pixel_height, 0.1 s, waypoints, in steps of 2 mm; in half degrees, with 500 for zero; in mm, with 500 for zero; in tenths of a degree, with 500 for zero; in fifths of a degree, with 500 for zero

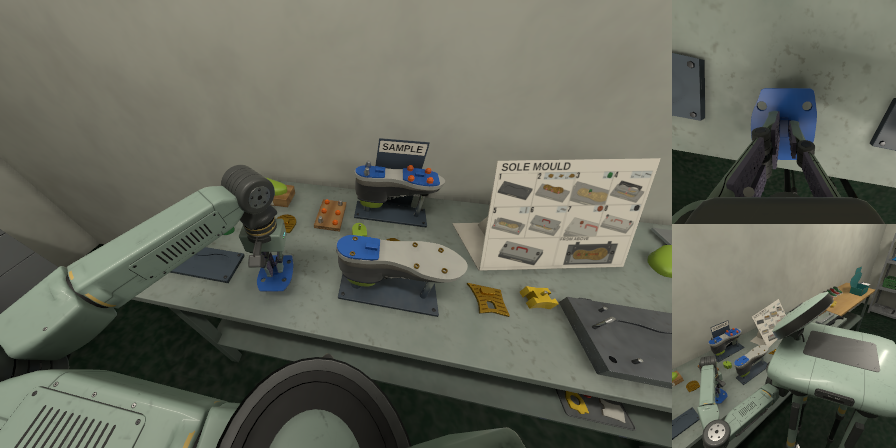R -156 482 330, 0 100 2, 100 0 1, 11. Base. Head -12 45. Camera 1349, 0 71 71, 100 0 0

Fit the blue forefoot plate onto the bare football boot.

R275240484522470504489 B500500500 E499500
